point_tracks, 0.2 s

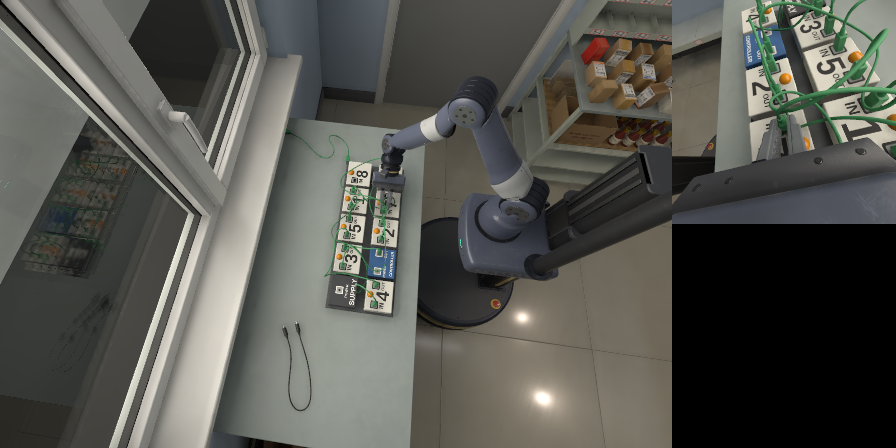R 176 -63 1211, -10 92 37, -99 -12 5, 12. Base. Camera 1935, -1 -38 -93
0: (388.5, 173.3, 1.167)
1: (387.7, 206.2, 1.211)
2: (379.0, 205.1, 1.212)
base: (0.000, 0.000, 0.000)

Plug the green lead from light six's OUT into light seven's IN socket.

0: (388.5, 173.9, 1.168)
1: (390.2, 206.9, 1.213)
2: (376.1, 205.2, 1.215)
